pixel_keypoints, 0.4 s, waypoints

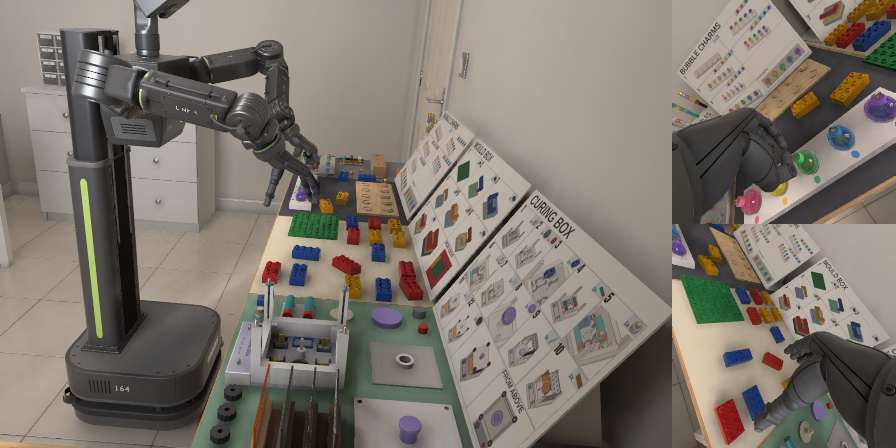R -96 -50 1063, -7 93 37, 88 -11 46, 81, tips 13 -10 103, 18 89 104, 3 90 105, -11 90 102, -24 88 86. L -94 -169 1618, -5 93 36, -100 -5 -2, 0, tips 15 -30 90, 16 -49 91, 6 -37 62, -8 -34 55, -18 -33 50. Base. Camera 515, 8 -93 -36

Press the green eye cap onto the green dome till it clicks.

R456378500t500500500 L471372505467428504471428504t500500500i500500500m500500500r500500500l500500500 B500500500
